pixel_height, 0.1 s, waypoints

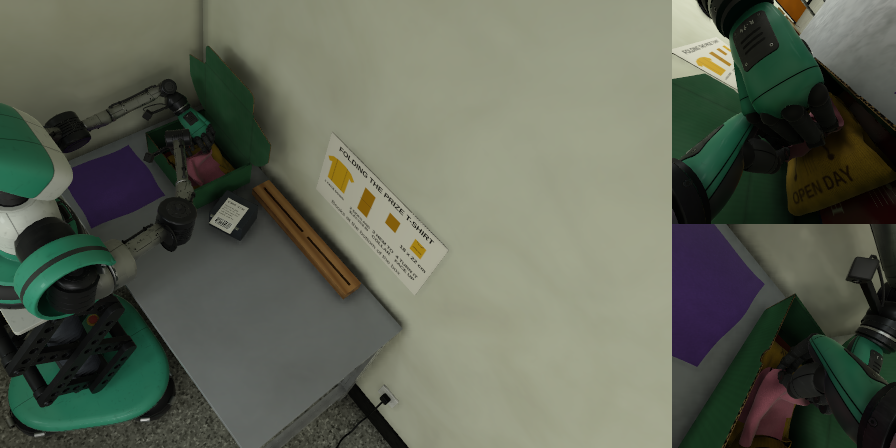R -226 1439 1142, 32 95 5, -54 14 83, 0, tips 14 48 121, 19 59 126, 4 56 124, -12 52 122, -27 54 109. L -174 1439 1201, 31 95 -1, -67 23 71, 0, tips 14 -48 121, 18 -60 127, 4 -55 125, -13 -50 121, -27 -53 109. Base. Camera 1534, 16 82 54, 98 -19 0

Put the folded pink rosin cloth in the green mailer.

R179158071504498503500t505522488i500480492m500494497r500501500l500501500 L198147071502499502500t506478488i501522491m501508496r500500500l500500500 B500501500
